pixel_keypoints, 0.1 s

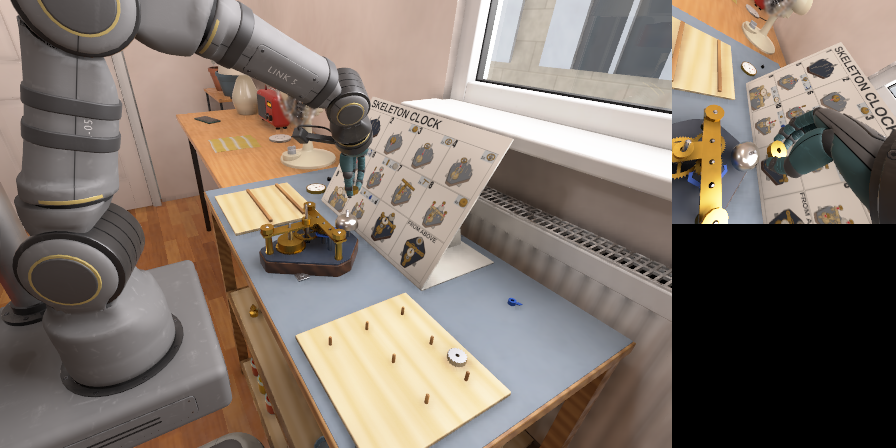R 32 -70 692, -1 87 49, 31 -47 83, 20, tips 13 23 105, 20 55 105, 5 56 105. Base. Camera 428, 1 -87 -50

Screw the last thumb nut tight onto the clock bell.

R512370529508461536512454518t501504499i500496499m500499500
